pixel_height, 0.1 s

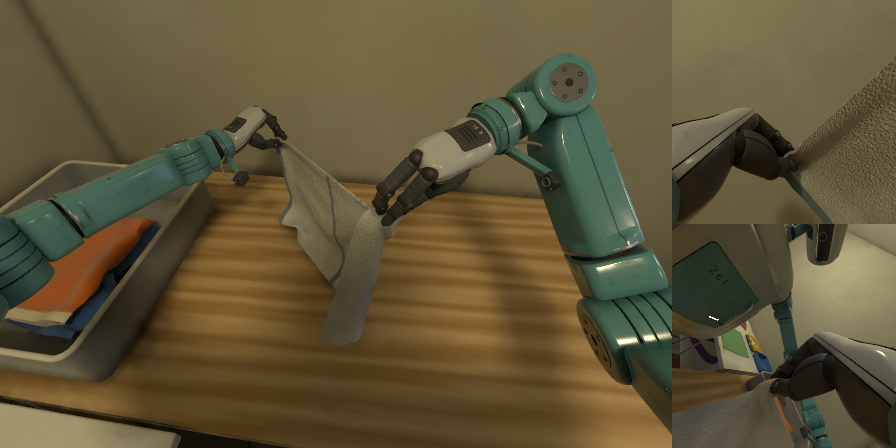R 67 254 266, -56 82 -5, -69 -50 -53, 0, tips 16 39 125, 22 51 126, 5 49 125. L -129 344 607, 46 66 59, -29 74 -60, 0, tips 15 -37 125, 22 -51 126, 5 -48 125. Base. Head 6 46. Camera 577, 0 72 70, 100 0 0

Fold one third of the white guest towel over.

R390209320500500500500t503532485i497479490m500491495 L285147203500497501500t504468485i496522489m500509495 B500500500 E500500
